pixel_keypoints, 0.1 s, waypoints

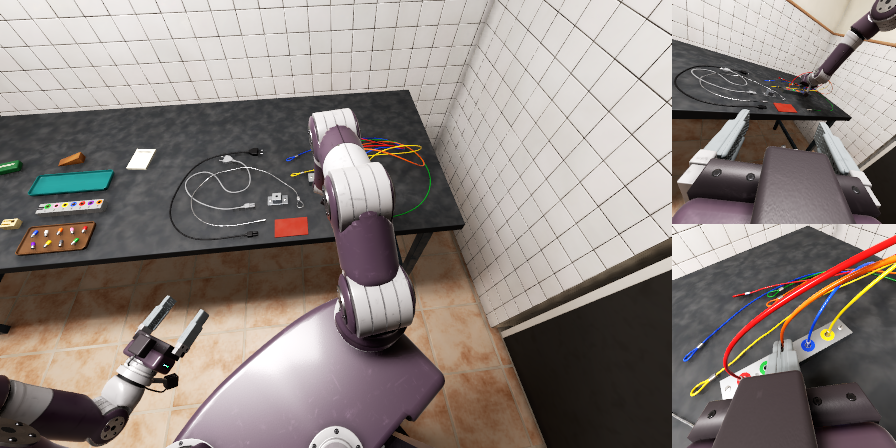R 20 -198 997, 21 -39 90, 97 21 -14, 2. L -343 194 647, 38 -74 56, 91 20 -36, 94. Camera 810, 0 -54 -84

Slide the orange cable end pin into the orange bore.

R497427500503414499507415501 L309705501368638501332615500
